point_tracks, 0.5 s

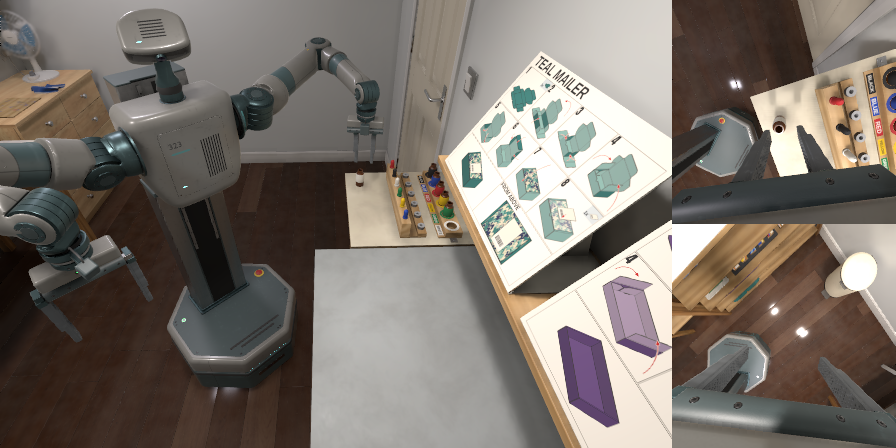R -454 181 734, 0 75 66, -73 46 -51, 128. L 107 -251 1390, 1 75 66, 99 9 -11, 48. Base. Camera 856, 0 -75 -66
0: (84.4, 273.6, 0.654)
1: (148.0, 292.1, 0.771)
2: (71.7, 334.5, 0.696)
10: (364.3, 129.1, 1.311)
11: (371.7, 158.4, 1.387)
12: (354.2, 157.2, 1.394)
base: (0.000, 0.000, 0.000)

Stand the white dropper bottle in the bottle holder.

0: (84.1, 273.1, 0.654)
1: (147.8, 291.6, 0.771)
2: (71.5, 334.1, 0.696)
10: (361.0, 132.4, 1.315)
11: (368.3, 161.4, 1.392)
12: (350.9, 160.1, 1.399)
